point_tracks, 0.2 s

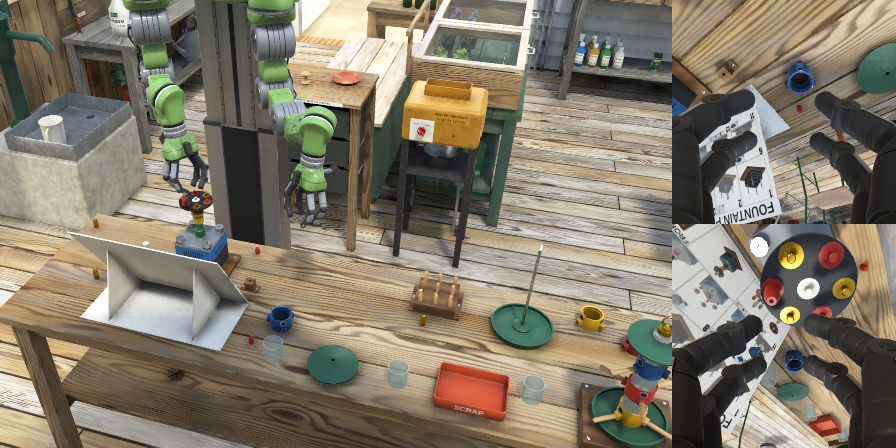R -399 -103 1786, 14 88 46, 71 -41 58, 29, tips 18 -23 146, 18 22 146, -18 23 146, -18 -23 146. L -87 -20 1703, -17 87 47, 61 47 -64, 44, tips 18 30 146, 18 -30 147, -18 -29 146, -18 30 147. Base. Camera 1270, 1 -81 -58
0: (177.9, 144.2, 1.732)
1: (181.0, 188.8, 1.772)
2: (196.2, 182.0, 1.801)
3: (0.018, -0.023, 0.146)
4: (0.018, 0.022, 0.146)
5: (-0.018, 0.023, 0.146)
6: (-0.018, -0.023, 0.146)
10: (308.7, 173.8, 1.647)
11: (308.7, 221.1, 1.683)
12: (294.5, 210.0, 1.723)
13: (0.018, 0.030, 0.146)
14: (0.018, -0.030, 0.147)
15: (-0.018, -0.029, 0.146)
16: (-0.018, 0.030, 0.147)
base: (0.000, 0.000, 0.000)

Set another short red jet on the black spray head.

0: (192.7, 140.1, 1.747)
1: (194.1, 185.3, 1.784)
2: (212.2, 176.4, 1.822)
3: (0.018, -0.030, 0.146)
4: (0.018, 0.030, 0.146)
5: (-0.018, 0.030, 0.146)
6: (-0.018, -0.030, 0.146)
10: (308.9, 173.8, 1.647)
11: (309.0, 221.1, 1.683)
12: (294.7, 209.9, 1.723)
14: (0.018, -0.030, 0.146)
16: (-0.018, 0.030, 0.146)
